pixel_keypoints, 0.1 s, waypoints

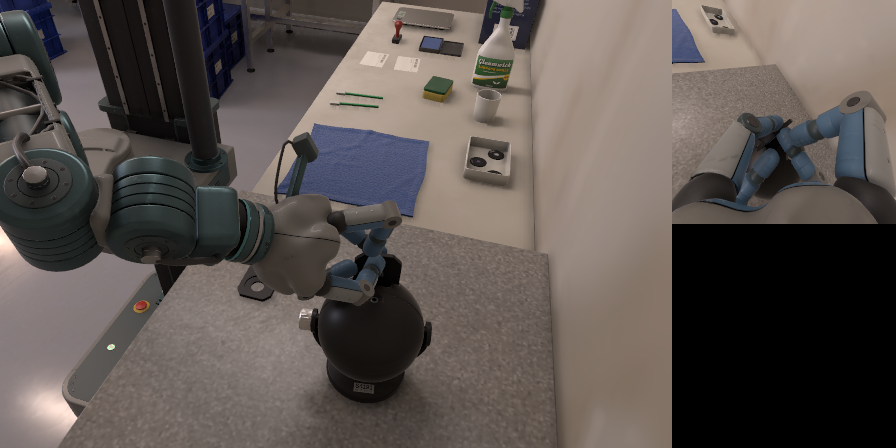R 47 44 568, 77 21 61, 22 80 -56, 0, tips 0 -14 160, 21 0 124, 0 1 148, -21 0 124. Camera 594, 3 -75 -66

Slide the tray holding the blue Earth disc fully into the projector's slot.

R456538510536555511540576512t500527484i500500501m500487491r500500501
